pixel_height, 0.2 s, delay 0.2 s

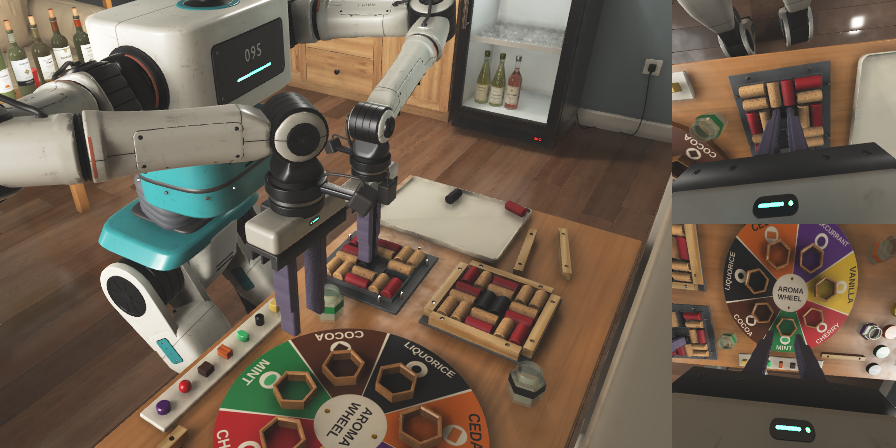R -47 500 553, 0 100 0, -59 0 -81, 40. L 54 630 863, 0 100 0, 52 0 86, 12. Base. Camera 668, -1 55 84, 100 1 0

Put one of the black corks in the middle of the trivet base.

R303313167500500500500 L368246049500500500540 B500500500
